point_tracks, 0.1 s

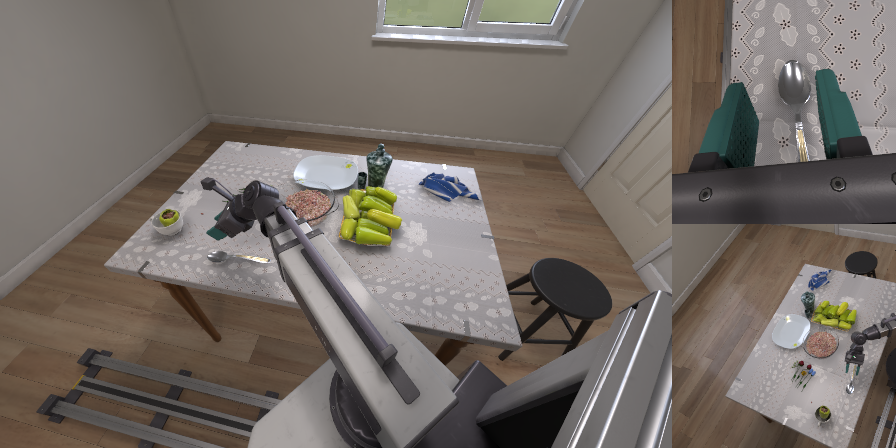R -320 9 726, -77 40 49, 7 -72 69, 43. Base. Camera 673, 0 -70 -72
0: (244.5, 207.5, 0.666)
1: (213.5, 234.7, 0.704)
2: (222.2, 218.0, 0.747)
base: (0.000, 0.000, 0.000)

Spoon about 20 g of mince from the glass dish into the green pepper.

done
